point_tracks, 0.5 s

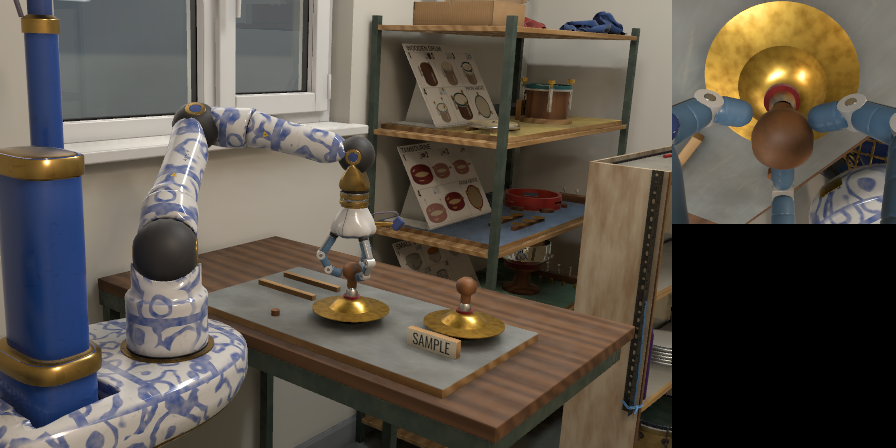R 32 109 1564, -3 98 22, -50 17 -85, 43, tips 0 -33 136, 25 13 133, -24 13 132. Base. Camera 1433, 3 -97 -23
0: (352.7, 218.9, 1.538)
1: (357.6, 272.6, 1.591)
2: (343.0, 279.7, 1.538)
3: (0.000, -0.033, 0.136)
4: (0.025, 0.013, 0.133)
5: (-0.024, 0.013, 0.132)
base: (0.000, 0.000, 0.000)

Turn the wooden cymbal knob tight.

0: (353.7, 218.8, 1.538)
1: (341.7, 271.9, 1.592)
2: (361.8, 280.3, 1.538)
3: (0.000, -0.032, 0.134)
4: (0.028, 0.016, 0.134)
5: (-0.028, 0.016, 0.133)
